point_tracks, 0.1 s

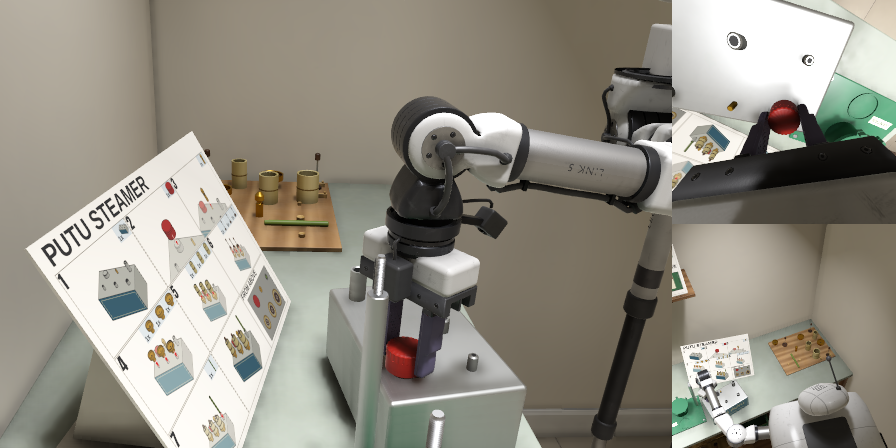R 72 131 623, -6 93 37, 65 32 -69, 39. Camera 473, 6 -93 -37
0: (419.0, 243.6, 0.579)
1: (385.3, 338.0, 0.643)
2: (427.6, 364.6, 0.602)

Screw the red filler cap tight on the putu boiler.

0: (417.3, 243.4, 0.578)
1: (389.8, 333.8, 0.652)
2: (420.5, 370.9, 0.591)
